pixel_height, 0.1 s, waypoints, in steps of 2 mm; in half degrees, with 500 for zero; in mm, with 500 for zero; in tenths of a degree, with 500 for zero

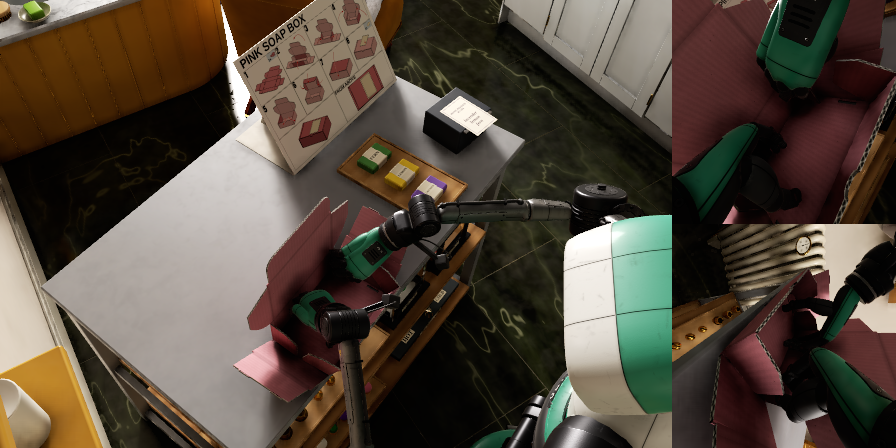R 7 1122 717, -48 77 43, -61 6 -79, 0, tips 14 39 123, 21 51 126, 3 49 124, -13 46 121, -28 49 109. L -38 1146 593, -6 100 -1, 45 2 -89, 63, tips 14 -10 125, 21 -88 125, 4 -88 125, -13 -89 122, -27 -89 109. Base. Camera 1904, -1 81 59, 100 1 0

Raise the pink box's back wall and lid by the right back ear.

R344268383499501497500t507533483i497478489m501492496r501496498l500500500 L321326380500500500525t500518499i500488500m500489500r500486499l500492497 B500501500
